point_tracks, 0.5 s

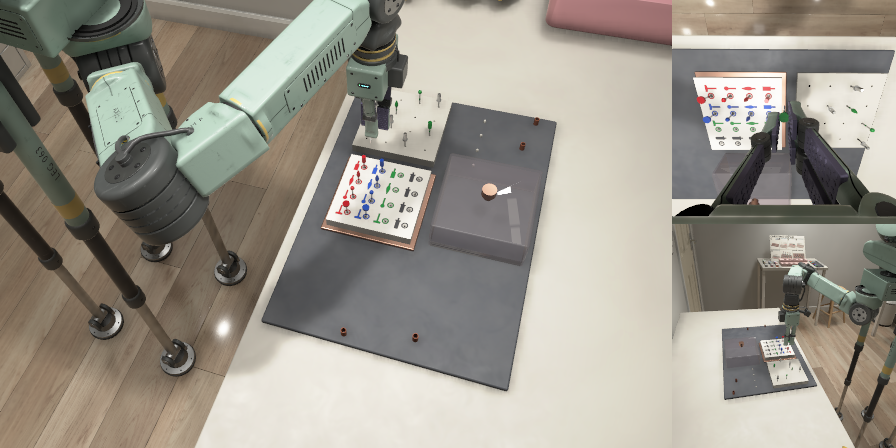R 58 -157 979, 6 55 84, 31 -81 50, 9. Base. Camera 1628, -6 -55 -83
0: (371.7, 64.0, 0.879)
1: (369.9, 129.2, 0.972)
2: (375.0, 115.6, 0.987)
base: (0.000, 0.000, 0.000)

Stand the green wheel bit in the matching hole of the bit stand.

0: (389.6, 127.2, 0.823)
1: (384.3, 187.9, 0.918)
2: (387.9, 177.4, 0.928)
